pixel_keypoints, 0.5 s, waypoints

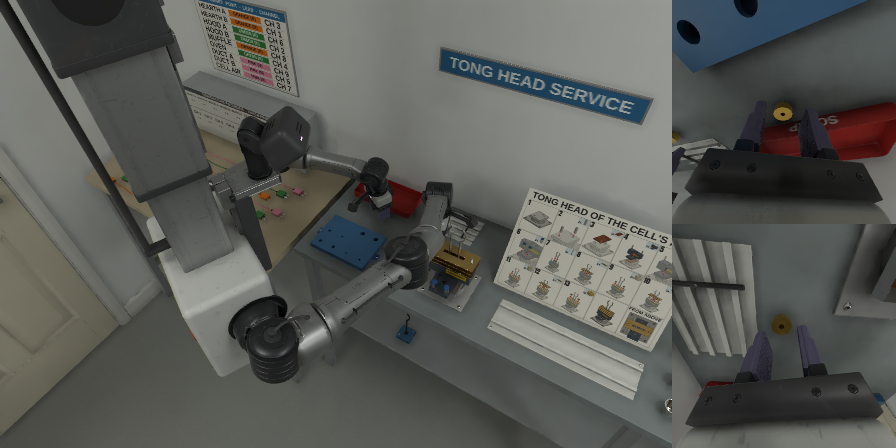R 324 34 1517, 16 68 71, -34 72 -61, 34. L 147 -45 1608, 17 63 76, -42 -65 63, 42. Base. Camera 1215, -8 -67 -74

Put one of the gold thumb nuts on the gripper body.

R601482513603512512599531512 L539441499539470499548487499 B500500500
